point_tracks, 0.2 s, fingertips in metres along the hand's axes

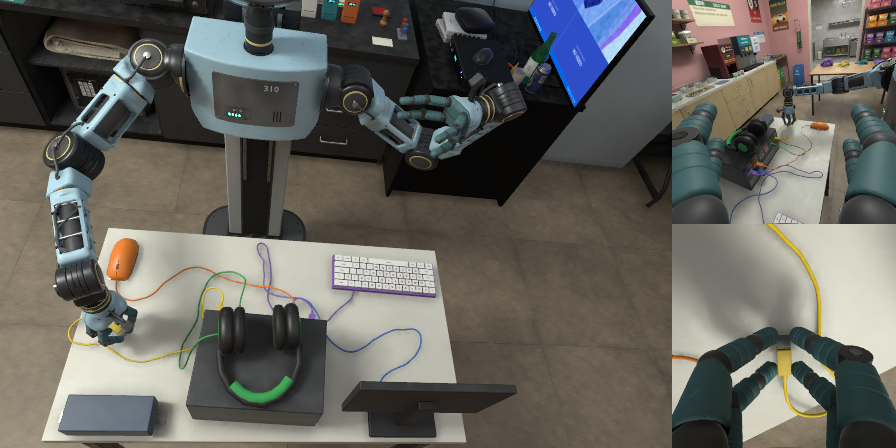R -497 240 1017, -6 61 79, -53 65 -55, 9, tips 19 -12 131, 19 13 131, -19 14 132, -19 -14 132. L 172 -198 904, -91 30 -30, -42 -71 57, 112, tips 19 66 131, 19 -66 131, -19 -66 131, -19 66 131. Base. Camera 1084, 17 -55 -82
0: (98.6, 303.7, 0.922)
1: (122.2, 323.3, 1.024)
2: (112.2, 333.2, 1.009)
3 thumb: (0.019, -0.012, 0.131)
4 index: (0.019, 0.013, 0.131)
5 middle: (-0.019, 0.014, 0.132)
6 ring: (-0.019, -0.014, 0.132)
10: (468.2, 112.0, 0.940)
11: (403.4, 107.1, 0.941)
12: (437.9, 145.0, 0.866)
13 thumb: (0.019, 0.066, 0.131)
14 index: (0.019, -0.066, 0.131)
15 middle: (-0.019, -0.066, 0.131)
16 ring: (-0.019, 0.066, 0.131)
base: (0.000, 0.000, 0.000)

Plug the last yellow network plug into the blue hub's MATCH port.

0: (103.0, 303.7, 0.923)
1: (125.5, 326.5, 1.021)
2: (112.5, 333.1, 1.008)
3 thumb: (0.019, -0.013, 0.131)
5 middle: (-0.019, 0.011, 0.131)
6 ring: (-0.019, -0.011, 0.131)
10: (468.2, 112.1, 0.940)
11: (403.4, 107.1, 0.941)
12: (437.9, 145.0, 0.866)
